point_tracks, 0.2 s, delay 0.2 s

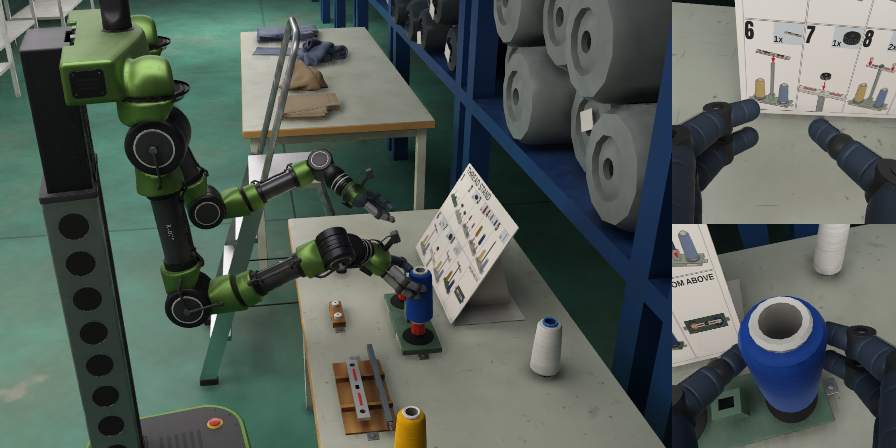R 190 137 1756, 84 51 19, -6 43 -90, 48, tips 0 -32 145, 12 33 147, -12 34 147. L 148 -27 2135, 83 48 29, 7 43 -90, 36, tips 0 27 146, 12 -26 146, -12 -26 147. Base. Camera 1802, -2 -90 -44
0: (373.9, 256.1, 1.733)
1: (416.0, 274.8, 1.787)
2: (417.2, 289.6, 1.725)
3: (0.000, -0.032, 0.145)
4: (0.012, 0.033, 0.147)
5: (-0.012, 0.034, 0.147)
10: (352.6, 192.3, 2.100)
11: (388.8, 217.5, 2.110)
12: (386.3, 209.2, 2.160)
13: (0.000, 0.027, 0.146)
14: (0.012, -0.026, 0.146)
15: (-0.012, -0.026, 0.147)
base: (0.000, 0.000, 0.000)

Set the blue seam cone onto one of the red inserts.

0: (373.5, 272.5, 1.751)
1: (415.3, 292.1, 1.799)
2: (416.2, 304.0, 1.751)
3: (0.000, -0.017, 0.141)
4: (0.012, 0.020, 0.144)
5: (-0.012, 0.021, 0.144)
10: (352.6, 192.3, 2.100)
11: (388.7, 217.5, 2.110)
12: (386.2, 209.1, 2.160)
13: (0.000, 0.027, 0.145)
